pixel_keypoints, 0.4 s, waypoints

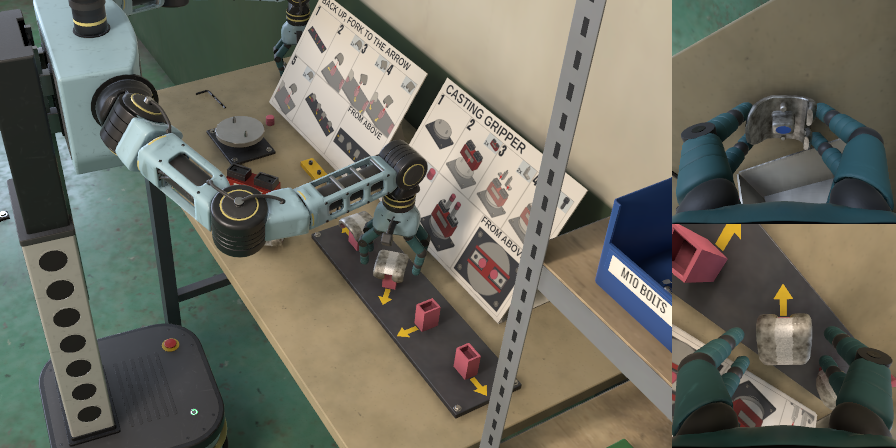R 108 63 1712, -3 75 66, -96 -20 19, 83, tips 18 -49 131, 19 50 131, -19 49 131, -19 -49 131. L -97 -400 2316, -3 76 65, 99 -5 10, 61, tips 19 38 131, 19 -39 131, -19 -39 131, -19 38 131. Base. Camera 2116, 3 -76 -65

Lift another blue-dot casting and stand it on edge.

R560455487579534492528518489t500500500i500500500m500500500r500499500 L453165480466230480440231481t500475495i500537490m500537490r500463489 B500500500
